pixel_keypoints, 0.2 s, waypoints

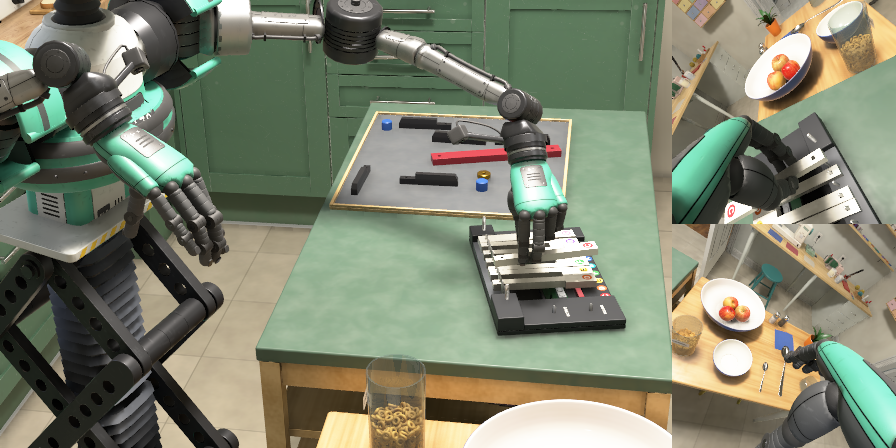R -181 15 1243, 5 89 46, 89 17 -42, 96, tips 15 -12 123, 21 106 124, 4 106 125, -13 107 122, -28 104 102. L 290 44 1697, 6 90 43, -10 -42 90, 8, tips 15 -35 124, 24 -57 126, 7 -58 125, -10 -43 56, -22 -42 51. Base. Camera 915, -4 -89 -46

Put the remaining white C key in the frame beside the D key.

R325370501t500500500 L691455492690558490691567495t503482494i498512496m500507497r500500500l500500500 B500500500
